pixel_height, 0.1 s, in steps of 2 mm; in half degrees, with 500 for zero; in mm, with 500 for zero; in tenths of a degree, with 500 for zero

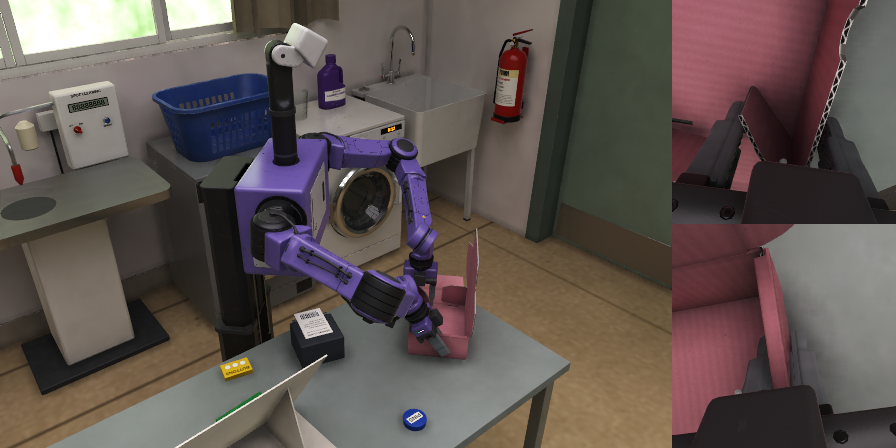R 259 1059 1207, 56 82 -11, -18 -1 -98, 13. L 218 1047 1411, 0 100 0, -98 0 18, 60. Base. Camera 1889, -1 49 87, 100 3 0

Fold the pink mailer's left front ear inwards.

R442349411500500500491 L419280450500500500490 B500500500
